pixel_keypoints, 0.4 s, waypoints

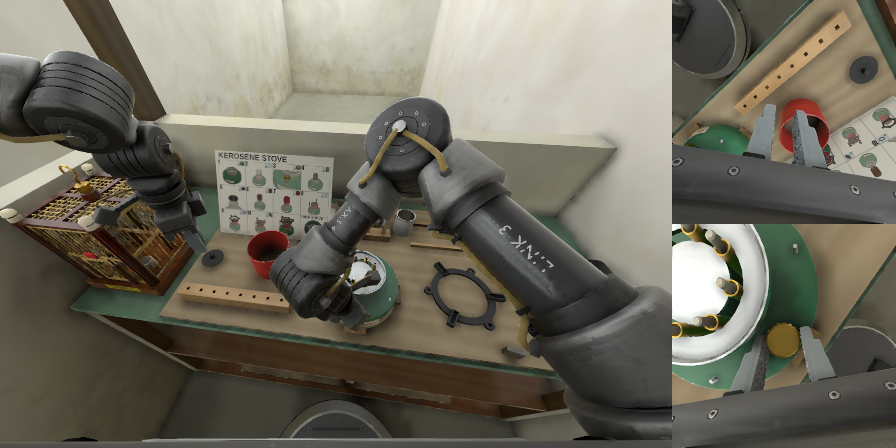R 51 216 568, 34 46 82, 61 56 -56, 35. L -291 41 476, 0 71 71, -49 -62 62, 20. Base. Head 0 45. Camera 651, 0 -70 -71

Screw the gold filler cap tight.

R509621484508615497530638501 L333461499 B500500500
